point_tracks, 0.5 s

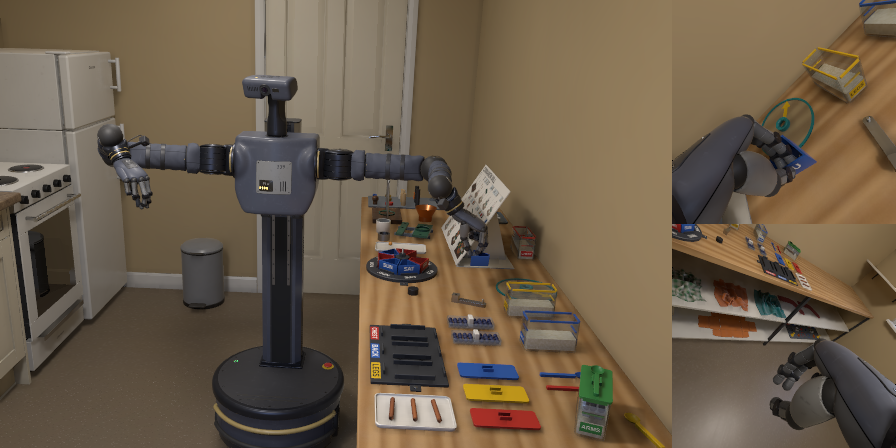R -579 -61 1879, 3 96 27, 74 16 -65, 15, tips 15 32 124, 23 62 126, 7 62 125, -10 40 66, -22 39 59. L 411 87 1906, 1 96 28, -97 -6 24, 0, tips 15 -41 124, 23 -54 125, 7 -55 125, -10 -40 59, -21 -40 53. Base. Camera 744, 3 -96 -29
0: (135.6, 162.5, 1.847)
1: (137.1, 201.6, 1.891)
2: (143.5, 203.2, 1.868)
3: (0.015, 0.032, 0.124)
4: (0.023, 0.062, 0.126)
5: (0.007, 0.062, 0.125)
6: (-0.010, 0.040, 0.066)
7: (-0.022, 0.039, 0.059)
10: (473.3, 213.4, 1.872)
11: (468.0, 251.5, 1.908)
12: (474.7, 252.0, 1.903)
13: (0.015, -0.041, 0.124)
14: (0.023, -0.054, 0.125)
15: (0.007, -0.055, 0.125)
16: (-0.010, -0.040, 0.059)
17: (-0.021, -0.040, 0.053)
base: (0.000, 0.000, 0.000)

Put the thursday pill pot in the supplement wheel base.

0: (135.8, 162.4, 1.847)
1: (137.2, 201.4, 1.891)
2: (143.6, 203.1, 1.868)
7: (-0.021, 0.039, 0.059)
10: (457.0, 205.8, 1.927)
11: (451.5, 242.3, 1.969)
12: (456.0, 244.2, 1.952)
13: (0.017, -0.055, 0.119)
14: (0.022, -0.048, 0.123)
15: (0.006, -0.048, 0.122)
16: (-0.011, -0.042, 0.056)
17: (-0.021, -0.041, 0.052)
